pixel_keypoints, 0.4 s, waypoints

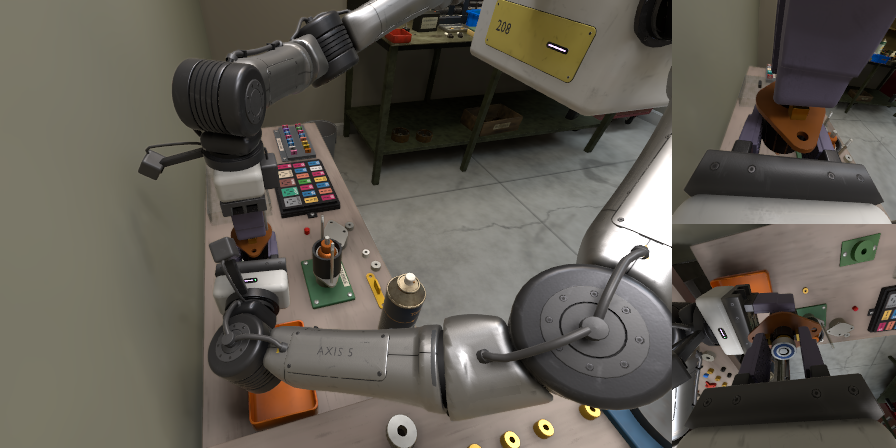R -124 -7 463, -2 73 69, -27 -67 70, 36. L -127 35 508, -15 -68 71, 99 -8 13, 43. Base. Camera 591, 3 -73 -69

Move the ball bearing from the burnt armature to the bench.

R396378500413497527412483473 L416633498436529497401535500 B500500500
